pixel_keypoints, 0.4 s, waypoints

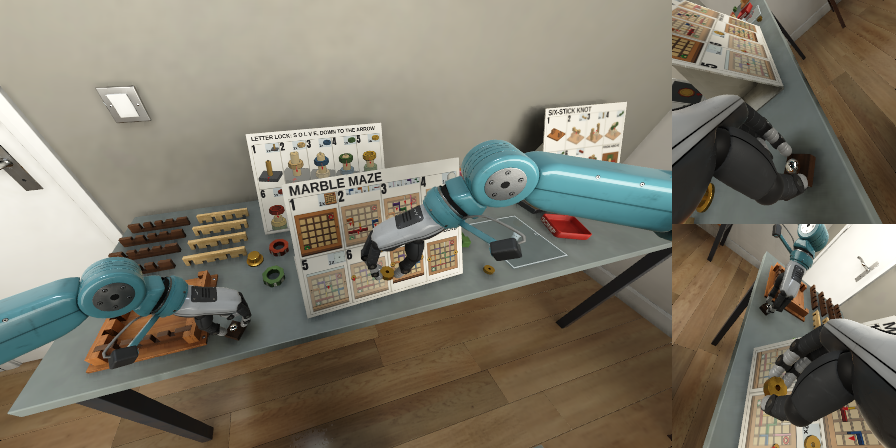R 93 85 410, 0 75 66, -99 -7 8, 18, tips 16 29 124, 24 63 125, 6 62 125. L -216 214 476, 0 75 66, -90 28 -33, 15, tips 15 -26 124, 15 -68 126, 7 -44 74. Base. Head -14 41. Camera 501, 0 -75 -66

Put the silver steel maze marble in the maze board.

R563493500557569501544567498t501511497i499495498m500495498 L376604500391654504402647496t500492500i501510500m500500499
